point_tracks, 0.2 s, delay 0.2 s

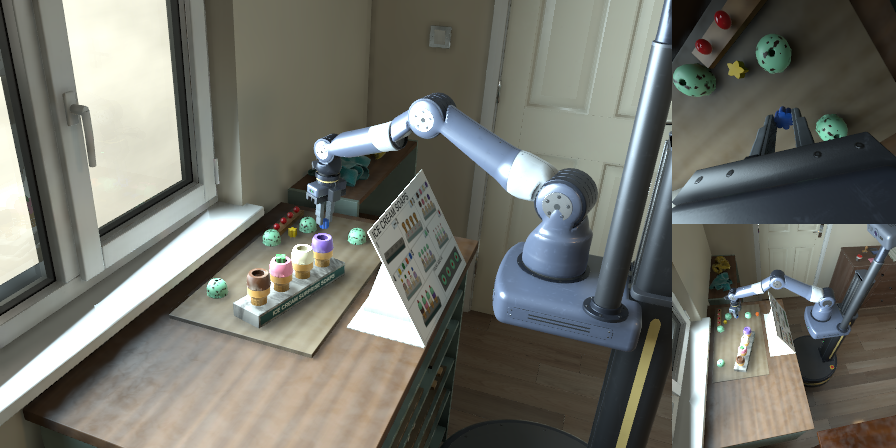R -34 -15 1892, -8 87 49, 75 -28 60, 25. Base. Camera 900, 2 -90 -44
0: (326.2, 181.0, 1.833)
1: (317.5, 220.0, 1.879)
2: (329.1, 215.8, 1.906)
base: (0.000, 0.000, 0.000)

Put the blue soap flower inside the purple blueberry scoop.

0: (326.7, 172.1, 1.739)
1: (318.7, 214.1, 1.781)
2: (327.0, 209.0, 1.812)
